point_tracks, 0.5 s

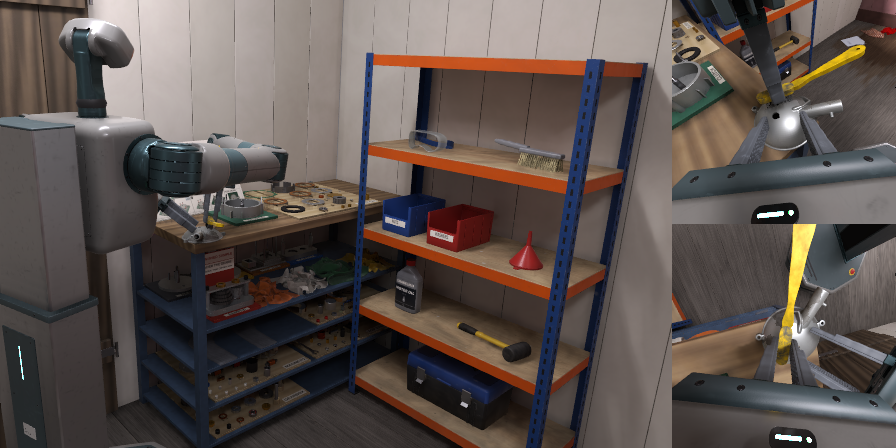R -432 -16 1953, -17 97 19, -91 -8 -40, 21. L -488 5 1942, 73 62 29, 14 28 -95, 58. Base. Camera 1470, 4 -96 -28
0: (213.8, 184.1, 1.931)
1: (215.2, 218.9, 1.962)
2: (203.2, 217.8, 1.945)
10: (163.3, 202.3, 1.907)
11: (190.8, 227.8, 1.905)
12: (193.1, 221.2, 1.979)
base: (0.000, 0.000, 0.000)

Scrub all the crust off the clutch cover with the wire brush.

0: (221.8, 187.2, 1.946)
1: (224.8, 220.8, 1.983)
2: (219.1, 221.2, 1.974)
10: (163.9, 205.2, 1.911)
11: (190.9, 231.2, 1.909)
12: (193.0, 224.8, 1.983)
